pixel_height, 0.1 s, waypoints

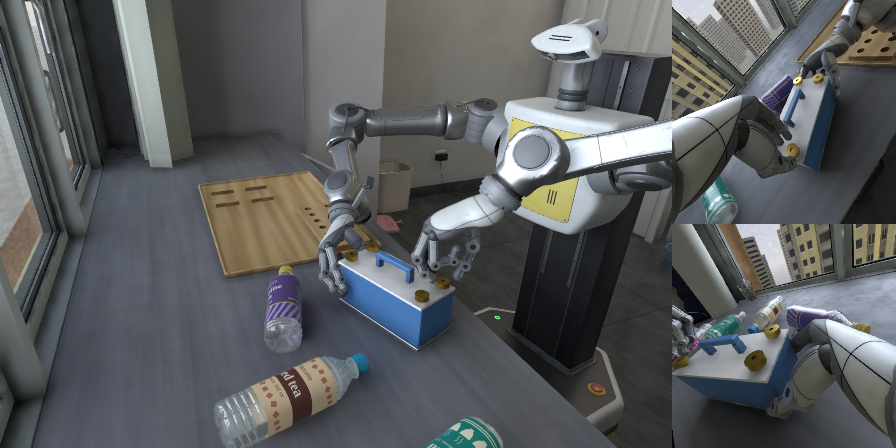R 49 481 755, 53 58 -63, -76 0 -65, 85, tips 10 0 134, 26 105 137, 8 98 136, -11 46 60. L 182 398 643, 1 100 0, 100 -1 -5, 26, tips 15 -30 135, 25 -72 136, 7 -72 135, -11 -43 71. Base. Camera 521, 0 43 90, 100 0 0

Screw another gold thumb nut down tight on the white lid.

R359277041500499500485t493531498i499495501m500480497r500499501 L444272122500454501499t500500500i501500500m500501500r500500500 B500500500
